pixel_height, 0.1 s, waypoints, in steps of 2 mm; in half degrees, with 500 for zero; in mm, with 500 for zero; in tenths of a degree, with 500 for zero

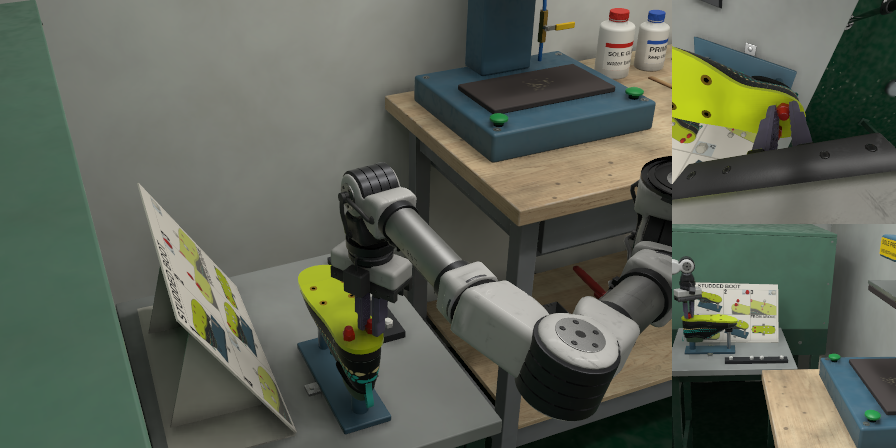R 26 755 978, -1 100 0, 79 1 -61, 15. Base. Camera 1717, -2 51 86, 100 3 0

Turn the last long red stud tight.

R370323481500590500485 B500500500
